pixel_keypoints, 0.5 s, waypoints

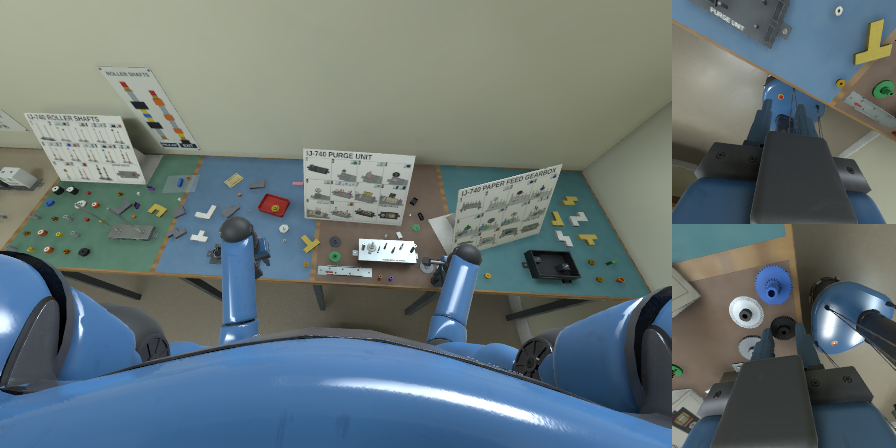R 384 207 914, 0 50 87, -5 87 -50, 32. L -249 128 809, 0 49 87, 97 -22 13, 33. Base. Camera 1726, 0 -50 -87

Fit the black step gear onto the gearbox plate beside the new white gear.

R613566510600578500600585518 L413534500 B500500500
